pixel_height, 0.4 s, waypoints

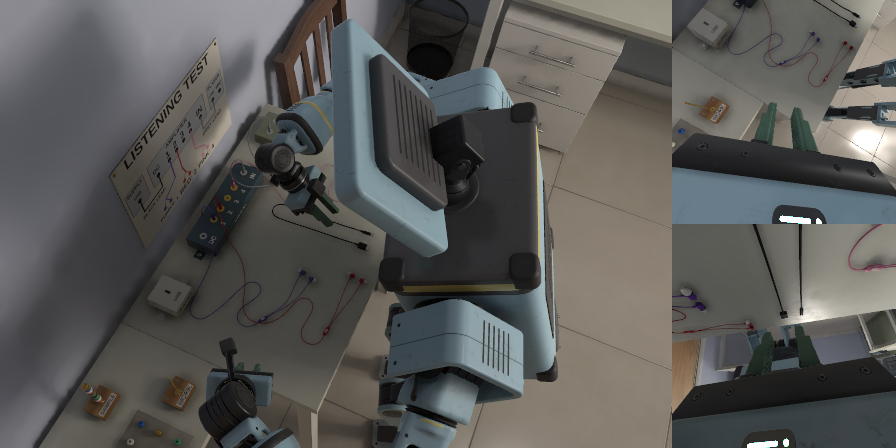R 19 1310 800, 61 75 -25, 35 4 94, 31. L -138 1197 381, 4 81 58, 100 0 -7, 22. Base. Camera 1400, 2 86 51, 100 -2 0

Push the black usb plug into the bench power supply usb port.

R341224060498504483500 L248369203 B500500500
